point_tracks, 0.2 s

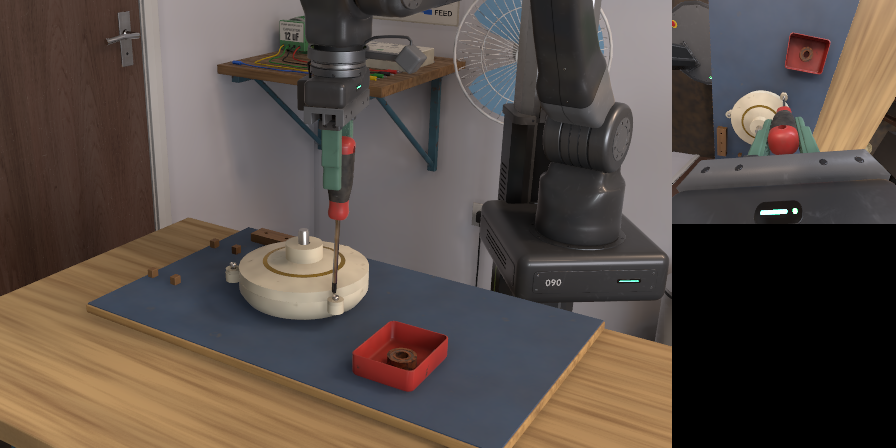R 2 -60 1015, -1 93 36, -29 35 -89, 31. Camera 529, 1 -93 -36
0: (337.3, 72.9, 0.972)
1: (342.5, 166.8, 1.038)
2: (330.0, 179.5, 0.992)

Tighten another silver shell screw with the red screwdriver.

0: (338.2, 72.0, 0.972)
1: (333.5, 166.9, 1.034)
2: (340.6, 177.6, 0.996)
